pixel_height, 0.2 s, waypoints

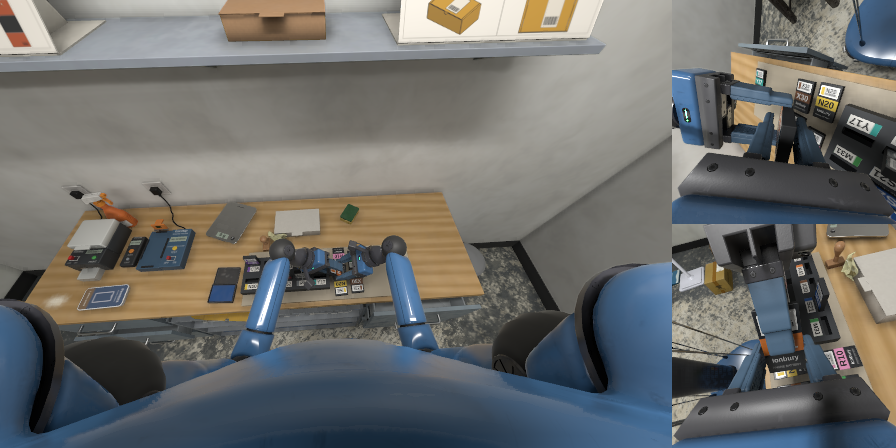R 18 770 297, -71 70 -4, -6 0 100, 51. L -2 760 297, 70 71 4, -71 71 -4, 29. Base. Camera 947, 0 84 54, 100 0 0

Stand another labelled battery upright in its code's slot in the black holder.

R340268178500500500496 L335268187500500500496 B500500500
